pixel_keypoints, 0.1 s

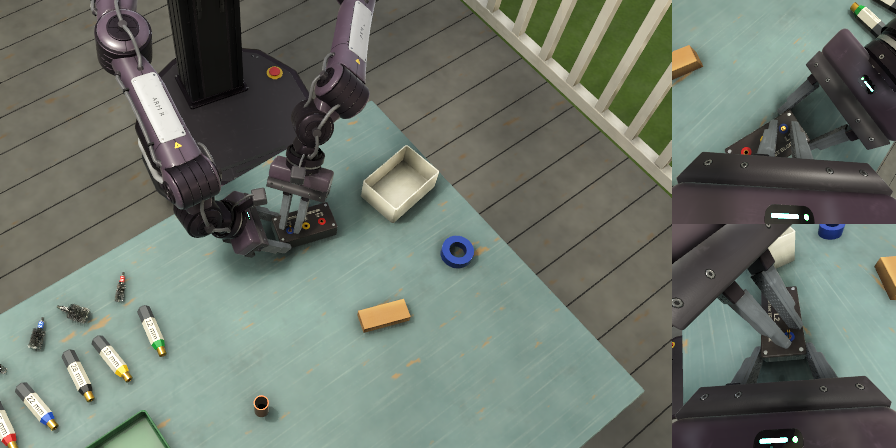R -111 16 1509, 59 17 79, 34 84 -43, 60. L -85 0 1486, -21 85 48, -96 -28 8, 18. Camera 2116, 7 -49 -87

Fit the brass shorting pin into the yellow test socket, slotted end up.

R398495500436488499447534502 L466414500449496499459500500
